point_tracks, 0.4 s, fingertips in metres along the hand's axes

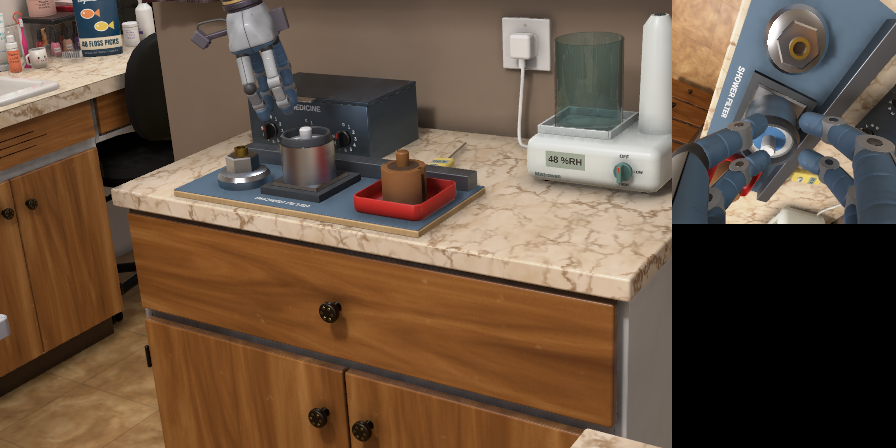R -88 -177 1565, 29 90 32, 10 -37 93, 26, tips 18 -21 146, 18 21 146, -18 21 146, -18 -20 146. Camera 517, -8 -93 -35
0: (250.2, 25.4, 1.526)
1: (273.5, 107.4, 1.544)
2: (278.1, 99.4, 1.586)
3 thumb: (0.018, -0.021, 0.146)
4 index: (0.018, 0.021, 0.146)
5 middle: (-0.018, 0.021, 0.146)
6 ring: (-0.018, -0.020, 0.146)

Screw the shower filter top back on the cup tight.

0: (231.3, 46.2, 1.559)
1: (234.6, 129.0, 1.582)
2: (248.9, 120.5, 1.621)
5 middle: (-0.018, 0.020, 0.146)
